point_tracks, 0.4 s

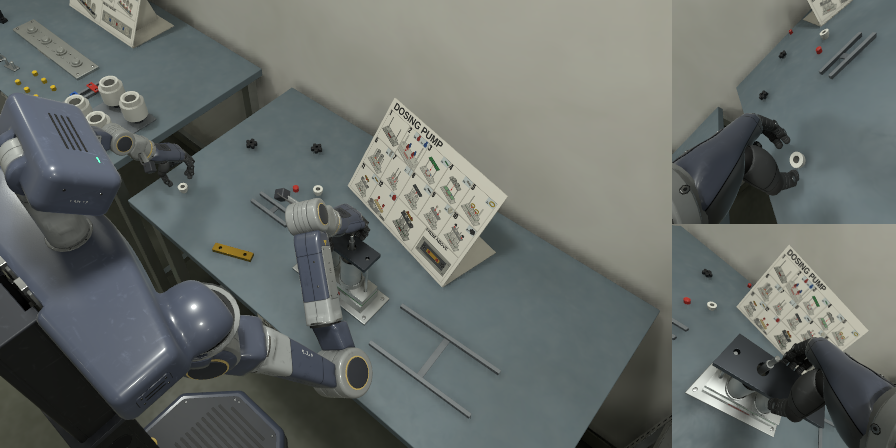R 10 32 1307, 0 59 81, 66 -61 44, 52, tips 14 13 124, 21 80 126, 4 80 125, -12 80 122, -28 75 109. L -449 -131 1616, 0 62 79, -78 49 -38, 42, tips 15 -19 124, 24 -76 126, 6 -75 125, -10 -40 66, -21 -39 60. Base. Camera 2123, 0 -61 -79
0: (339.4, 205.2, 1.210)
1: (328.9, 246.8, 1.292)
2: (349.3, 227.6, 1.323)
3: (0.014, 0.013, 0.124)
4: (0.021, 0.080, 0.126)
5: (0.004, 0.080, 0.125)
6: (-0.012, 0.080, 0.122)
7: (-0.028, 0.075, 0.109)
10: (167.9, 146.7, 1.522)
11: (168.1, 182.0, 1.605)
12: (187.4, 172.1, 1.628)
13: (0.015, -0.019, 0.124)
14: (0.024, -0.076, 0.126)
15: (0.006, -0.075, 0.125)
16: (-0.010, -0.040, 0.066)
17: (-0.021, -0.039, 0.060)
base: (0.000, 0.000, 0.000)

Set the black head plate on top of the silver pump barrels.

0: (341.2, 205.5, 1.210)
1: (331.6, 244.9, 1.294)
2: (347.8, 230.0, 1.319)
3: (0.016, 0.051, 0.113)
4: (0.021, 0.058, 0.121)
5: (0.004, 0.067, 0.122)
6: (-0.013, 0.074, 0.121)
7: (-0.028, 0.076, 0.109)
10: (167.8, 146.7, 1.522)
11: (168.1, 182.0, 1.604)
12: (187.3, 172.1, 1.628)
13: (0.015, -0.018, 0.124)
17: (-0.021, -0.039, 0.059)
